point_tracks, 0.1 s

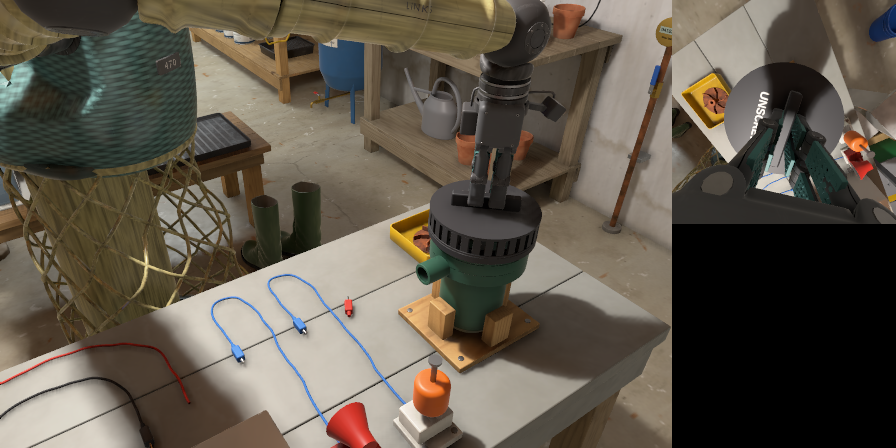R 221 -48 796, 2 82 58, -23 57 -79, 14. Camera 688, -3 -82 -57
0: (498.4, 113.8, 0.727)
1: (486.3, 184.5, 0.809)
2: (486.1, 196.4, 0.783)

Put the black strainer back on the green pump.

0: (497.9, 114.4, 0.728)
1: (489.3, 188.0, 0.803)
2: (483.0, 193.8, 0.791)
